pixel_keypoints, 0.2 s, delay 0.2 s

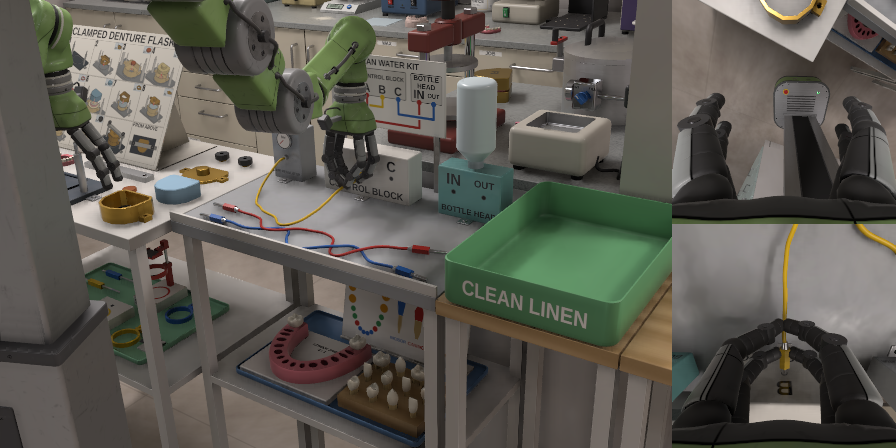R 26 -85 1539, 0 94 34, -83 -19 53, 0, tips 18 -6 147, 18 5 146, -18 11 145, -18 -10 145. L -448 -80 1389, 5 91 41, 97 4 -22, 126, tips 18 74 147, 18 -74 147, -18 -74 147, -18 74 147. Base. Camera 1459, -5 -91 -41

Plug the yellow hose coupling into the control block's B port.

R519330508523424508514422508t500546457i500446438m500446446r500553446 L224326500 B500500500
